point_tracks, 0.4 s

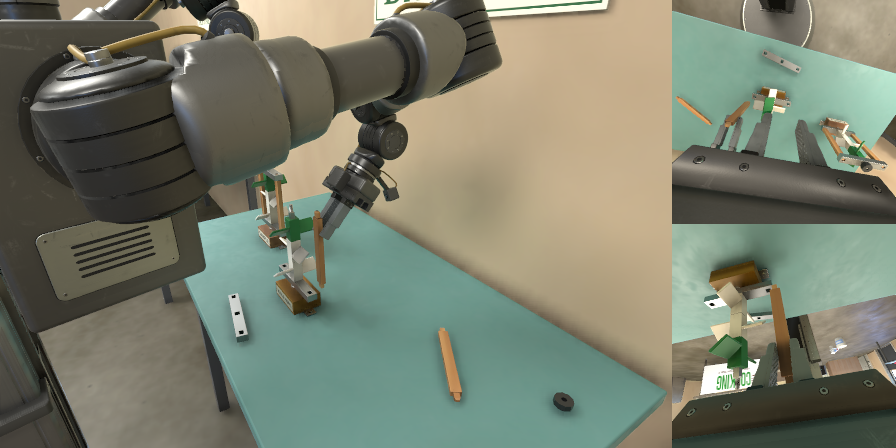R -24 11 748, -54 84 1, 53 35 -77, 18. L -162 -126 736, 2 90 43, -52 -36 78, 34. Base. Camera 531, -2 -90 -43
0: (356.4, 176.1, 0.747)
1: (317.4, 225.2, 0.763)
2: (327.3, 232.4, 0.734)
10: (240.8, 89.1, 0.684)
11: (243.9, 152.9, 0.757)
12: (253.9, 159.3, 0.715)
base: (0.000, 0.000, 0.000)

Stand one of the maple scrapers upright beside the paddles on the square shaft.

0: (345.1, 178.7, 0.752)
1: (306.7, 227.6, 0.767)
2: (314.9, 234.1, 0.741)
10: (240.9, 89.1, 0.684)
11: (244.0, 153.0, 0.756)
12: (254.0, 159.4, 0.714)
